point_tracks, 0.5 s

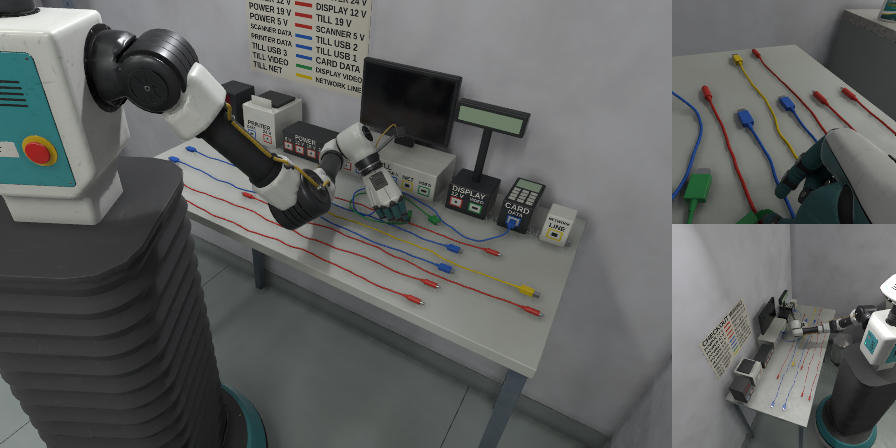R 170 -22 1163, 44 66 60, 20 58 -79, 6, tips 15 32 124, 15 62 126, 6 44 74, -10 40 66, -21 39 59. Base. Camera 695, 3 -81 -59
0: (384.2, 180.3, 1.091)
1: (400.6, 211.5, 1.173)
2: (403.8, 217.3, 1.153)
3: (0.015, 0.032, 0.124)
4: (0.015, 0.062, 0.126)
5: (0.006, 0.044, 0.074)
6: (-0.010, 0.040, 0.066)
7: (-0.021, 0.039, 0.059)
base: (0.000, 0.000, 0.000)

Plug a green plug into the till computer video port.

0: (384.0, 185.0, 1.099)
1: (400.3, 215.7, 1.181)
2: (403.5, 221.6, 1.161)
6: (-0.010, 0.040, 0.065)
7: (-0.021, 0.039, 0.060)
